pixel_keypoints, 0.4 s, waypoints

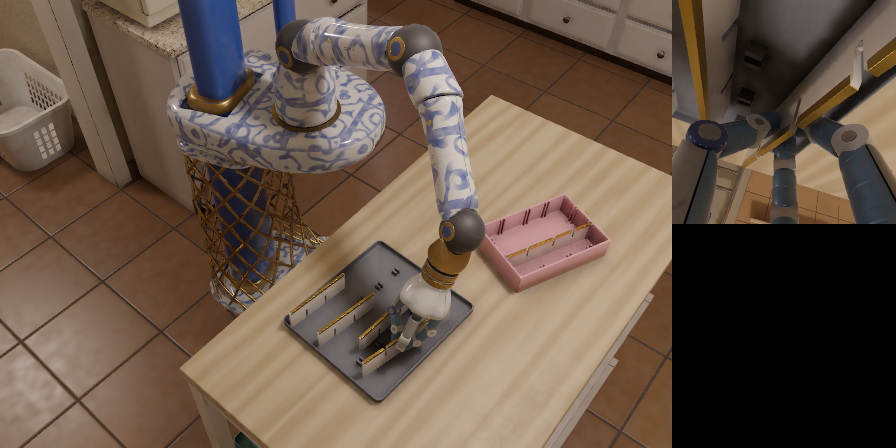R 119 213 1214, -34 80 49, 60 58 -55, 0, tips 0 -11 146, 5 4 145, -6 4 146. Base. Camera 1085, -2 -67 -74

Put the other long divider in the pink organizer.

R591597496560664498570679494t500516492i481488486m517489487 B500500500
